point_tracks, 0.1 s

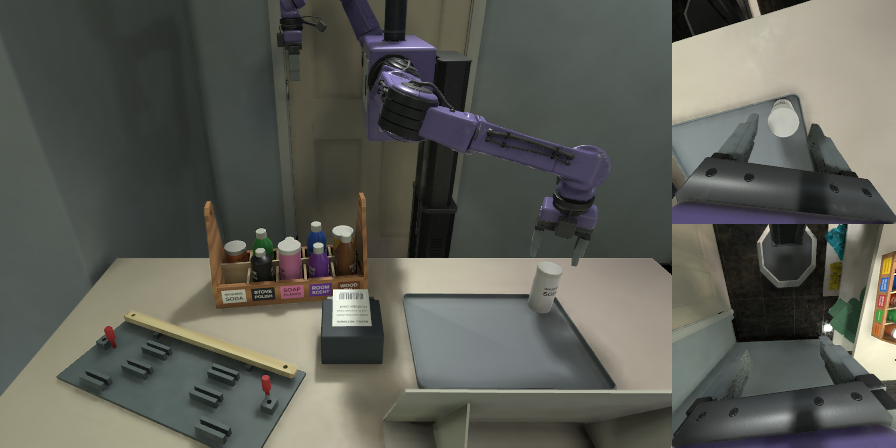R -128 -462 1278, 1 87 49, 13 48 -87, 94. L 465 63 884, 7 79 61, 90 22 -38, 69. Base. Camera 640, -1 -87 -49
0: (291.3, 29.8, 1.219)
1: (292.7, 69.7, 1.327)
2: (294.2, 75.9, 1.228)
10: (568.9, 206.4, 0.811)
11: (576.9, 257.6, 0.867)
12: (531.0, 247.5, 0.901)
base: (0.000, 0.000, 0.000)

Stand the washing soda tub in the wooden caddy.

0: (291.2, 29.8, 1.219)
1: (292.7, 69.7, 1.327)
2: (294.2, 75.9, 1.228)
10: (566.2, 213.1, 0.819)
11: (575.1, 263.8, 0.873)
12: (529.4, 253.7, 0.908)
